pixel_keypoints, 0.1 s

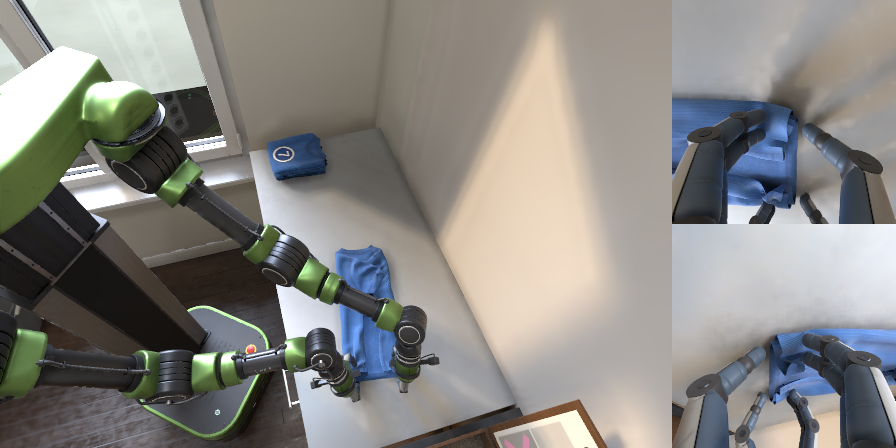R 48 426 1040, 28 32 90, -29 -87 40, 39, tips 0 -29 146, 12 28 147, -12 27 147. L 180 414 1052, 0 48 88, 0 88 -48, 40, tips 0 29 146, 12 -28 146, -12 -28 147. Base. Camera 1925, 1 -56 -83

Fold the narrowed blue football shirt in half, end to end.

R505728501520743500513707503t500500500i500500500m500500500 L569706503t500500500i500500500m500501500 B500500500
